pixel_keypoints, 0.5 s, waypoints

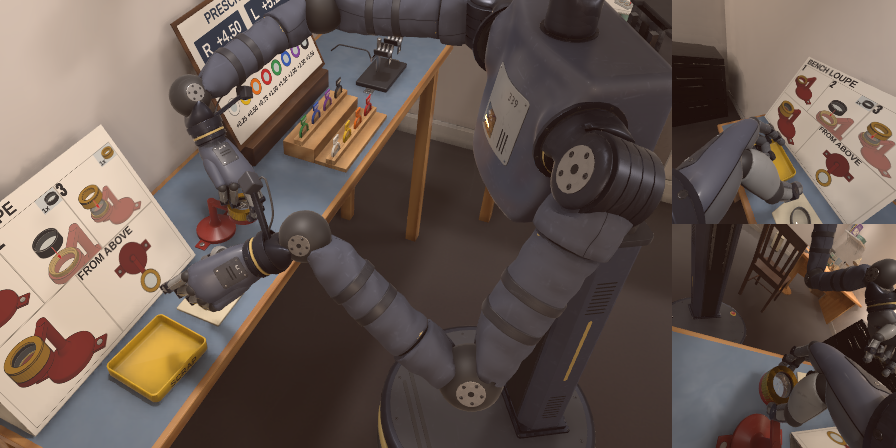R -175 -37 1207, 1 73 69, 66 51 -55, 52, tips 15 13 124, 24 80 125, 6 80 125, -10 40 61, -21 40 56. L -230 77 988, -56 10 82, 68 -50 53, 41, tips 15 -8 124, 16 -85 125, 6 -44 74, -10 -40 66, -22 -39 60. Base. Camera 1702, 0 -73 -69

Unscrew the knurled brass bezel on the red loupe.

R400394499392471482422467518t500524496i499487499m500488498r500501495l500501497 L383568500366558499337588501t500500500i500500500m500500499r500500500l500499500 B500500500
